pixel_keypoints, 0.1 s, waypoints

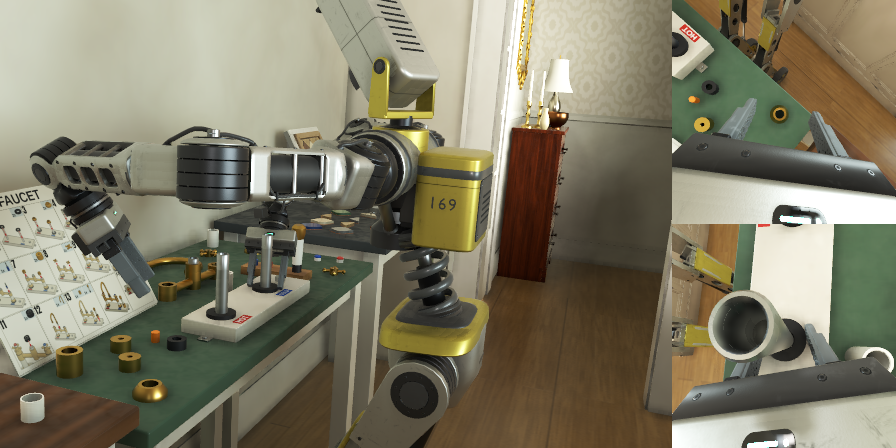R -156 129 1581, -10 92 -39, -99 -8 7, 57. L -291 84 1076, 50 82 27, 18 21 -96, 74. Base. Camera 502, 6 -98 -20

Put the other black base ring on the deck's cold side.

R437511499450587500408583500 L260484500 B500500500
